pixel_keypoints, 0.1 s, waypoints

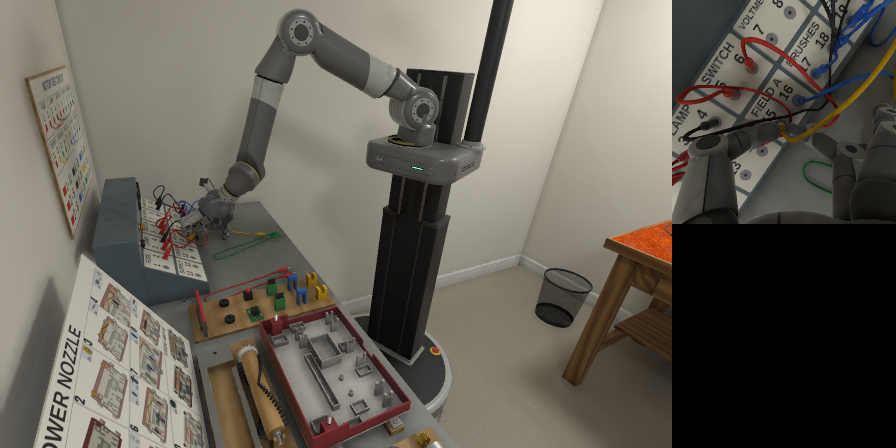R -451 27 1120, -70 63 34, 43 -1 90, 4, tips 0 -16 158, 30 116 164, 0 11 161, -30 116 165. Base. Camera 609, 6 -90 -43

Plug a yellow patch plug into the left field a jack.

R379481502355516506358516499t500520488i500487509m500473479r500487509
